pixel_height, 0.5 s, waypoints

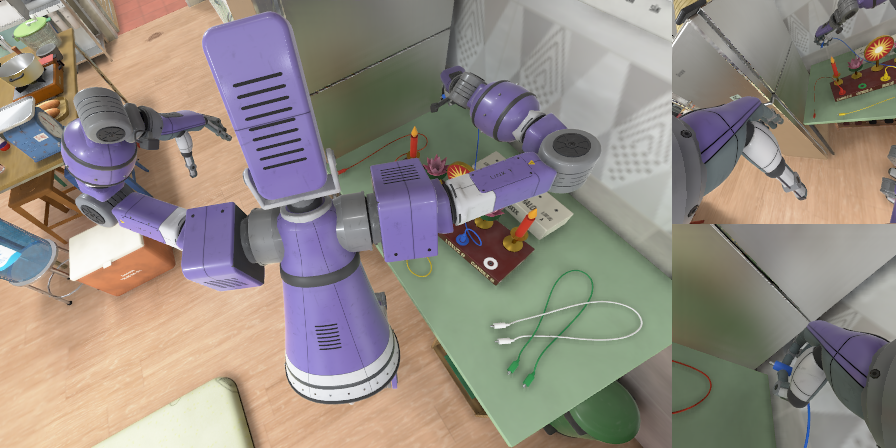R 234 705 840, 15 92 36, -12 -35 93, 2, tips 19 34 107, 19 57 108, 7 45 63, -10 43 56. L -377 496 506, 0 100 0, -51 0 -86, 96, tips 15 12 123, 21 -106 124, 4 -106 125, -13 -107 122. Base. Camera 924, -14 85 50, 99 17 0

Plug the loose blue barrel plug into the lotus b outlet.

R449095219500500500498t501508496i501493496m500500500r500499501 L209153429 B494495495
